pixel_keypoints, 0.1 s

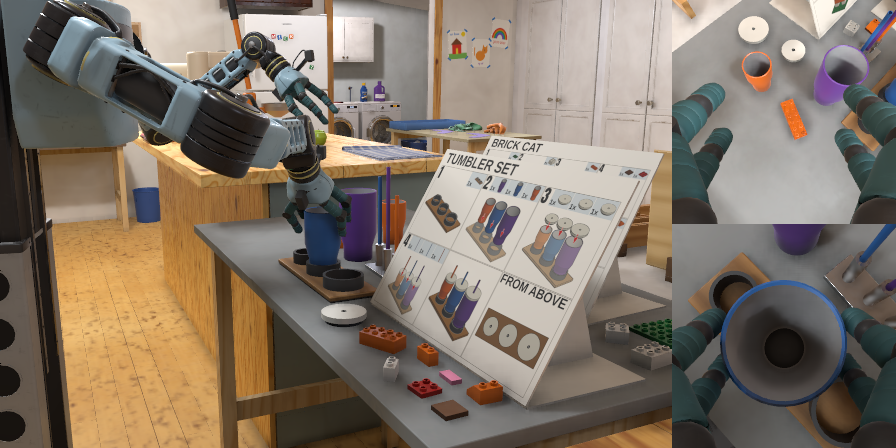R -27 -4 1312, 21 67 72, 94 6 -34, 75, tips 19 -45 131, 19 46 131, -19 46 131, -19 -45 131. L -38 -255 1568, 66 74 -12, -38 19 -91, 80, tips 19 48 132, 19 -48 132, -19 -48 132, -19 48 132. Base. Camera 386, -1 -98 -21

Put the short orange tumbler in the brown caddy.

R469420495460483496510489494t500495500i500505500m500505500r500494500 L466311499495367505506362503t500495499i500508499m500508499r500492499
